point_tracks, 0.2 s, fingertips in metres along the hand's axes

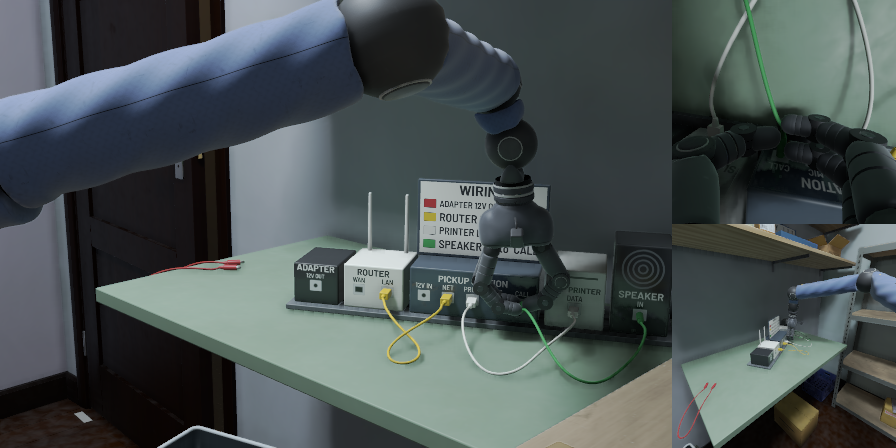R 286 134 1345, 11 96 27, -97 4 25, 1, tips 0 -15 159, 15 6 161, -15 11 160. Base. Camera 474, 0 -98 -22
0: (515.2, 235.7, 1.313)
1: (526.2, 309.3, 1.342)
2: (512.3, 309.5, 1.347)
3 thumb: (0.000, -0.015, 0.159)
4 index: (0.015, 0.006, 0.161)
5 middle: (-0.015, 0.011, 0.160)
base: (0.000, 0.000, 0.000)

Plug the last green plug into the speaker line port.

0: (515.6, 234.9, 1.320)
1: (526.2, 308.1, 1.350)
2: (513.1, 308.3, 1.355)
3 thumb: (0.000, -0.011, 0.157)
4 index: (0.015, 0.005, 0.159)
5 middle: (-0.015, 0.008, 0.159)
